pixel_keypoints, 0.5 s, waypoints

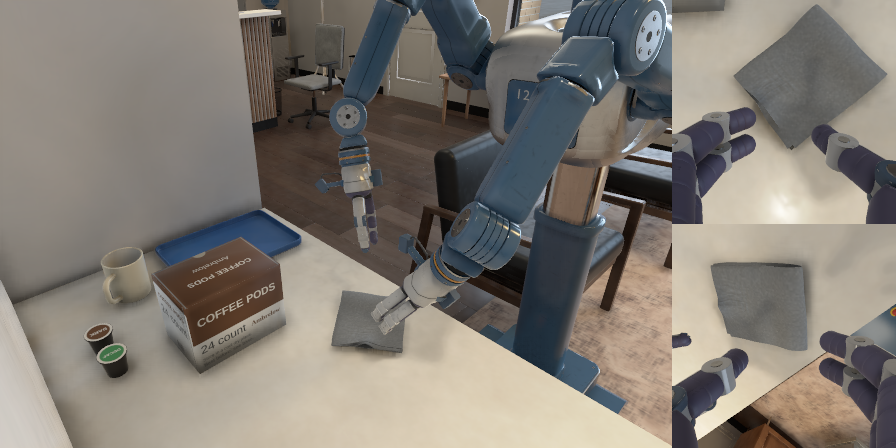R 59 31 893, 15 98 12, 15 -14 98, 55, tips 0 -37 146, 12 35 147, -12 35 147. L 103 151 771, -39 58 72, 76 -24 60, 43, tips 0 30 145, 12 -29 147, -12 -30 146. Camera 595, -3 -87 -49

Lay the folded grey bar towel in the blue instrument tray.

R526419558534511561537501562t500500500i500500500m500500500 L569577592547622574526640579t500499500i500501500m500501501
